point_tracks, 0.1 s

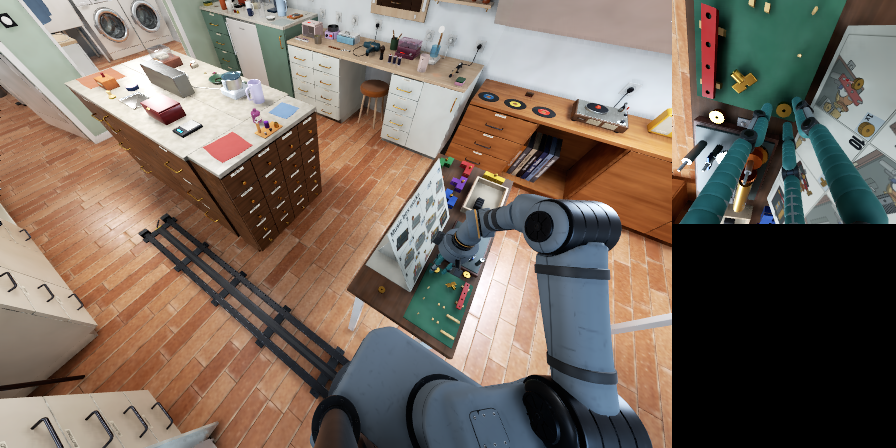R 385 165 848, 0 56 83, -90 35 -24, 37. Base. Camera 826, 0 -57 -82
0: (450.4, 252.1, 0.749)
1: (442.6, 263.5, 0.855)
2: (430.7, 269.5, 0.841)
base: (0.000, 0.000, 0.000)

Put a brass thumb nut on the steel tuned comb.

0: (449.5, 253.2, 0.755)
1: (441.9, 264.3, 0.861)
2: (430.0, 270.3, 0.847)
